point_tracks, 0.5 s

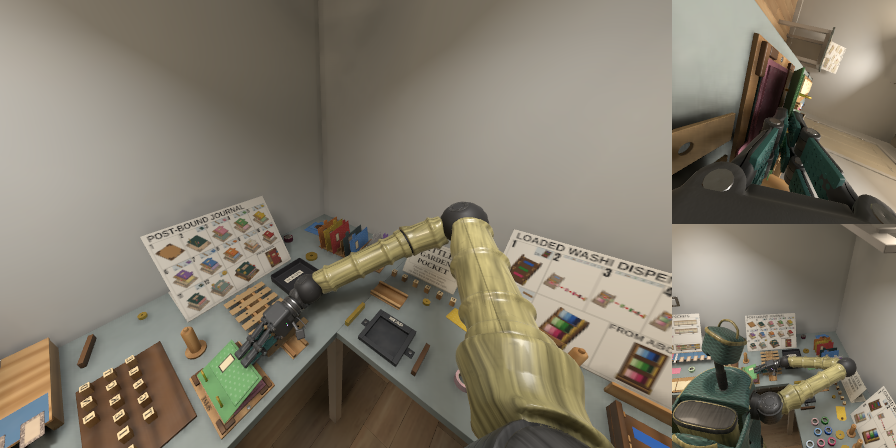R -229 340 575, -62 62 -48, -19 -71 -67, 4. Base. Head -29 30. Camera 633, 0 -87 -50
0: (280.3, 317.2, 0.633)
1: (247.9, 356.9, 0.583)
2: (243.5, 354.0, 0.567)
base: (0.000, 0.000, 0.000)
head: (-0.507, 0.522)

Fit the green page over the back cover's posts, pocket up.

0: (280.2, 317.1, 0.633)
1: (249.4, 357.9, 0.590)
2: (241.8, 352.8, 0.562)
